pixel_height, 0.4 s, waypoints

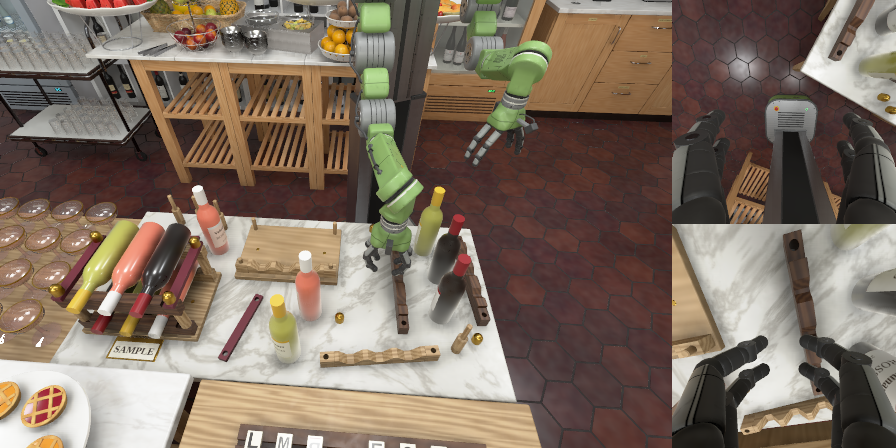R 131 707 527, 0 100 1, 97 0 -24, 34, tips 18 -25 146, 18 25 147, -18 25 146, -18 -26 146. L 456 571 824, 0 100 0, -93 0 -37, 126, tips 18 74 147, 18 -74 147, -18 -74 147, -18 74 147. Base. Camera 809, 0 73 69, 100 0 0

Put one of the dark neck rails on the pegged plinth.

R400270079499478500501t500500500i500501500m500500500r500500500 L492152238500500500500 B500500500
